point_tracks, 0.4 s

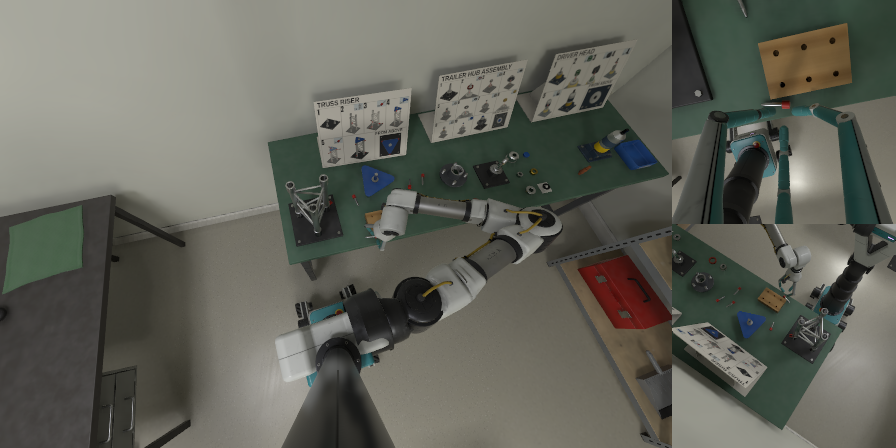R 174 50 1059, 0 19 98, 88 46 -9, 28, tips 0 -21 200, 18 10 199, -18 10 199. Base. Camera 1867, 0 -36 -93
0: (382.2, 230.3, 0.941)
1: (371.6, 232.4, 1.061)
2: (382.0, 237.8, 1.057)
3: (0.000, -0.021, 0.200)
4: (0.018, 0.010, 0.199)
5: (-0.018, 0.010, 0.199)
base: (0.000, 0.000, 0.000)

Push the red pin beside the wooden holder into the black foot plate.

0: (380.3, 230.1, 0.948)
1: (369.9, 232.3, 1.068)
2: (380.3, 237.6, 1.064)
4: (0.017, 0.011, 0.199)
